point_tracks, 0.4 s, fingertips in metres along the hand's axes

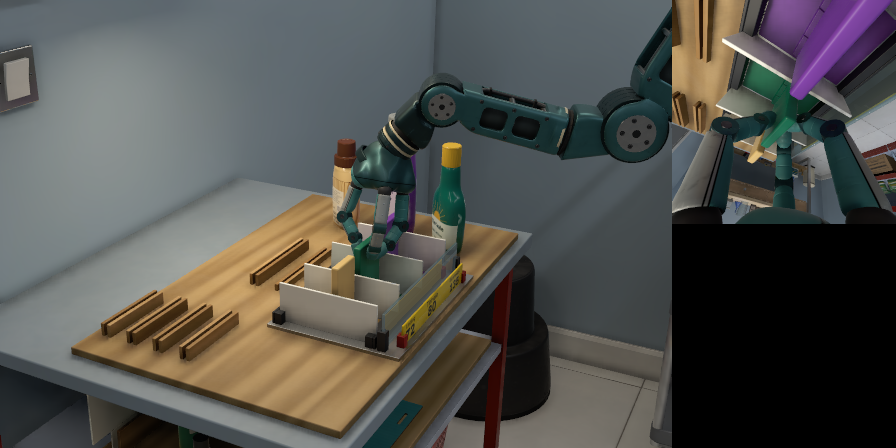R 53 40 1370, -15 98 11, 89 18 -43, 6, tips 0 -18 152, 7 4 148, -6 4 149. Base. Camera 1519, 0 -92 -38
0: (383.4, 169.2, 1.356)
1: (363.2, 248.4, 1.375)
2: (379.0, 251.7, 1.364)
3 thumb: (0.000, -0.018, 0.152)
4 index: (0.007, 0.004, 0.148)
5 middle: (-0.006, 0.004, 0.149)
base: (0.000, 0.000, 0.000)

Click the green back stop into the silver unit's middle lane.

0: (383.5, 179.2, 1.363)
1: (361.3, 257.4, 1.384)
2: (382.1, 261.8, 1.369)
3 thumb: (0.000, 0.016, 0.129)
4 index: (-0.010, -0.014, 0.131)
5 middle: (0.014, -0.016, 0.128)
